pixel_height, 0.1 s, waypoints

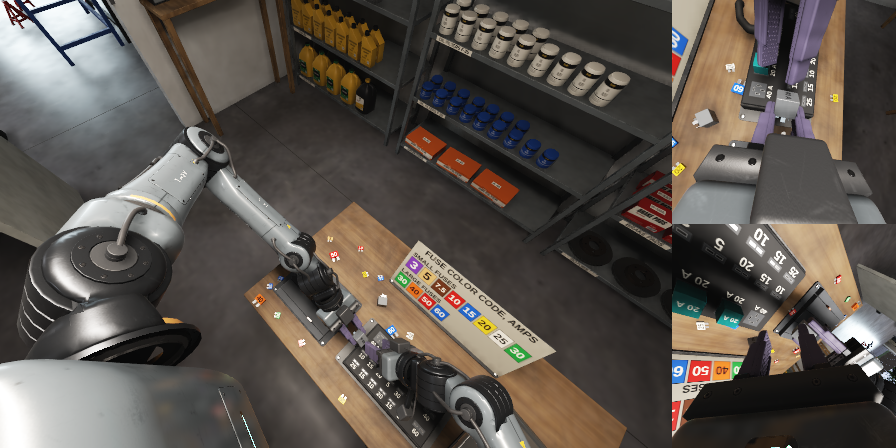R 106 761 64, -38 85 38, -93 -35 -16, 40. L 52 784 99, 49 71 -51, -72 -1 -70, 27. Base. Camera 894, 0 88 48, 100 0 0

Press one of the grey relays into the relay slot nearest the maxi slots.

R372346140485550536500 L354333109500500500490 B500500500
